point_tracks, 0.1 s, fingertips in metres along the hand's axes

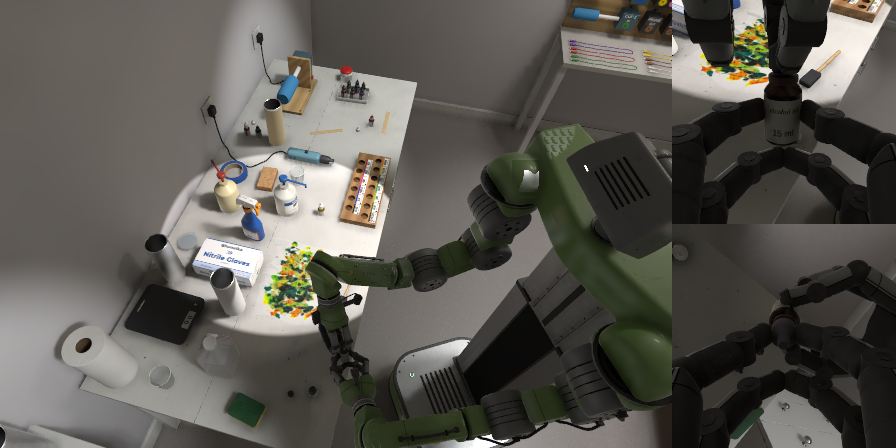R 2 329 1133, 12 88 47, 45 37 -81, 12, tips 19 -14 146, 18 14 146, -18 6 143, -18 -6 143. L 28 380 1161, -24 -42 87, 96 -22 16, 18, tips 18 15 146, 18 -18 147, -18 -4 143, -18 5 142. Base. Camera 1328, 1 -58 -82
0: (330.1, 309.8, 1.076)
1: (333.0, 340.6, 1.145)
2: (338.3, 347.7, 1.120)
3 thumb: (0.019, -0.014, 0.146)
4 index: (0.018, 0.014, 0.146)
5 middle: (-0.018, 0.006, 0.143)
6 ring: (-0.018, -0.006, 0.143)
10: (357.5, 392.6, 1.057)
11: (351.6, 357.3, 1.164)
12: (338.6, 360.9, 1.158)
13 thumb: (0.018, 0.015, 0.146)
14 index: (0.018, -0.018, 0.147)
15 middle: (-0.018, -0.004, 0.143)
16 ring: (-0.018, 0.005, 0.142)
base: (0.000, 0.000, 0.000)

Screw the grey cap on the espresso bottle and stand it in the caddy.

0: (329.7, 307.9, 1.085)
1: (335.2, 339.6, 1.149)
2: (335.2, 344.9, 1.131)
3 thumb: (0.019, 0.001, 0.139)
4 index: (0.017, -0.008, 0.136)
5 middle: (-0.018, -0.008, 0.136)
6 ring: (-0.018, 0.008, 0.136)
10: (357.6, 392.5, 1.057)
11: (349.1, 357.8, 1.163)
12: (341.2, 360.1, 1.159)
13 thumb: (0.018, -0.016, 0.129)
14 index: (0.018, 0.027, 0.119)
15 middle: (-0.018, 0.027, 0.121)
16 ring: (-0.018, -0.025, 0.121)
